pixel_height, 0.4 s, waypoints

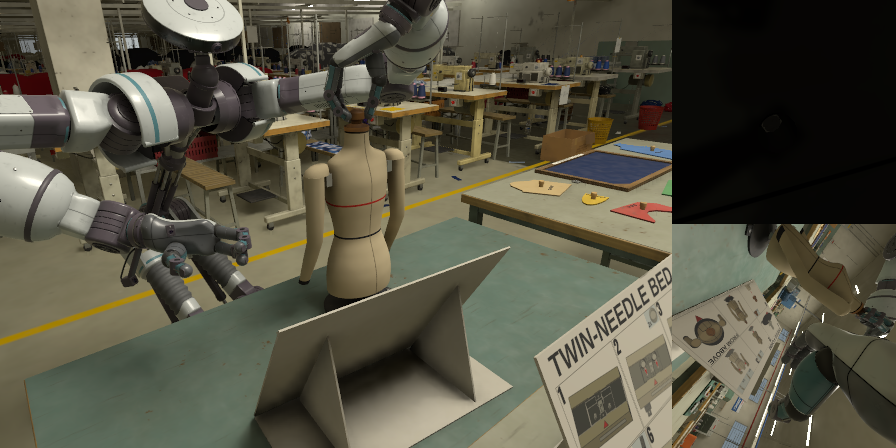R -211 329 666, 53 -3 -85, 85 0 53, 71, tips 22 12 153, 30 103 154, 6 103 154. L 38 136 941, -1 100 -1, 100 1 -4, 24, tips 22 -35 153, 31 -81 155, 6 -78 154. Base. Camera 593, -1 38 93, 100 3 0

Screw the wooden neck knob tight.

R212260264500500500499t500500500i500500500m500500500 L356110457501513500485t502483495i499514496m500504499 B500500500
